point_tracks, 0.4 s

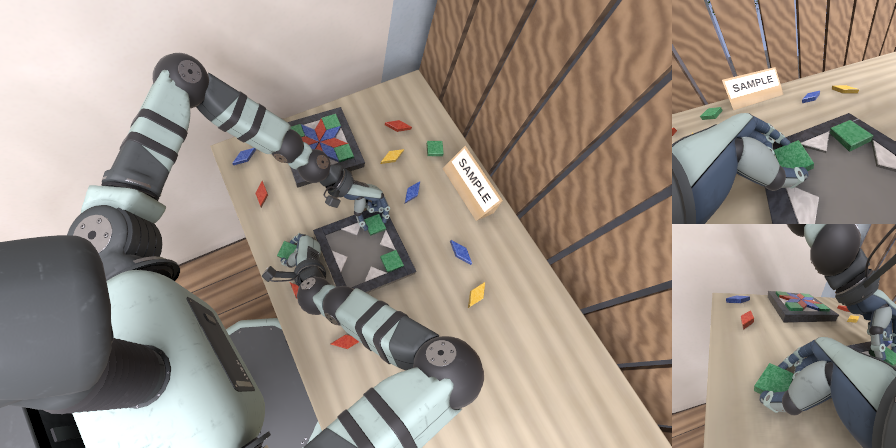R -107 60 936, -56 8 83, 39 -86 35, 22, tips 13 13 104, 12 60 105, 5 36 55, -8 34 50. L 92 -4 941, 26 84 48, -92 36 -14, 23, tips 12 -13 105, 13 -60 105, 5 -38 53, -9 -36 47. Base. Camera 906, 0 -37 -93
0: (315.2, 247.3, 0.837)
1: (284.4, 257.2, 0.929)
2: (292.2, 241.1, 0.944)
3: (0.013, 0.013, 0.104)
4: (0.012, 0.060, 0.105)
5: (0.005, 0.036, 0.055)
6: (-0.008, 0.034, 0.050)
10: (363.1, 174.7, 0.883)
11: (366.2, 224.5, 0.938)
12: (383.1, 217.8, 0.944)
13: (0.012, -0.013, 0.105)
14: (0.013, -0.060, 0.105)
15: (0.005, -0.038, 0.053)
16: (-0.009, -0.036, 0.047)
base: (0.000, 0.000, 0.000)

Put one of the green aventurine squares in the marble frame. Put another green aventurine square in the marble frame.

0: (321.0, 242.8, 0.810)
1: (289.7, 252.2, 0.903)
2: (294.3, 241.3, 0.913)
3: (0.014, 0.026, 0.102)
4: (0.014, 0.050, 0.102)
5: (0.005, 0.037, 0.053)
6: (-0.008, 0.035, 0.048)
10: (363.1, 174.7, 0.884)
11: (365.8, 224.5, 0.939)
12: (383.3, 217.6, 0.945)
13: (0.012, -0.012, 0.105)
14: (0.013, -0.061, 0.105)
16: (-0.009, -0.037, 0.047)
